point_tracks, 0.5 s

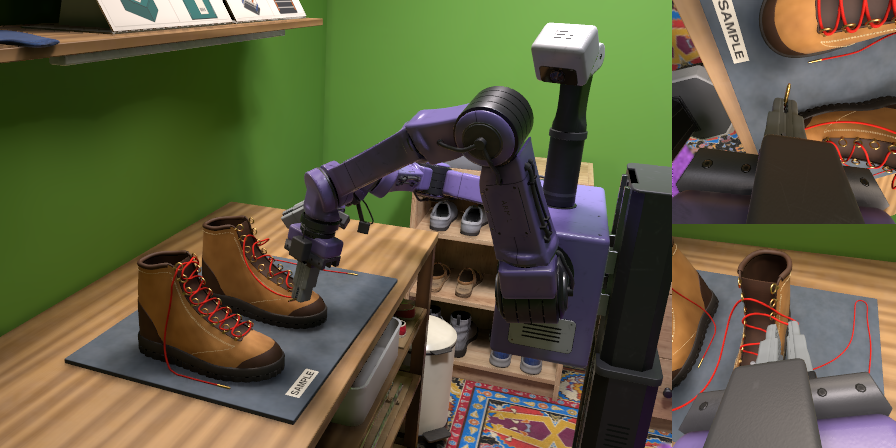R -97 -12 1408, -87 42 26, 4 -47 88, 12. L -63 127 1233, -24 92 32, -73 -39 56, 3. Base. Camera 671, 4 -94 -34
0: (338.7, 192.7, 1.376)
1: (288.1, 220.8, 1.393)
2: (289.7, 213.8, 1.422)
10: (315.9, 232.6, 1.195)
11: (296.6, 289.4, 1.240)
12: (305.4, 295.0, 1.227)
base: (0.000, 0.000, 0.000)

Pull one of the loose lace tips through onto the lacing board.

0: (345.0, 188.8, 1.422)
1: (292.1, 210.2, 1.409)
2: (296.4, 217.3, 1.437)
10: (317.9, 207.2, 1.182)
11: (296.1, 260.7, 1.239)
12: (294.0, 265.4, 1.221)
